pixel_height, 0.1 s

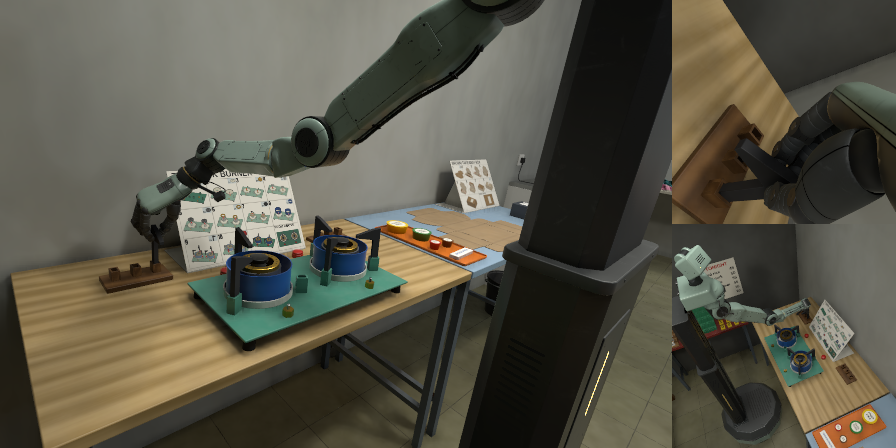R -444 375 957, -28 92 29, -76 -2 -65, 6, tips 20 44 148, 30 69 150, 8 69 150, -13 49 73. Base. Camera 503, 3 30 95, 99 -10 0

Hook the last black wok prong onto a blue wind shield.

R154225148500500500494t503530487i497485494m499485493r500501498 B500500500
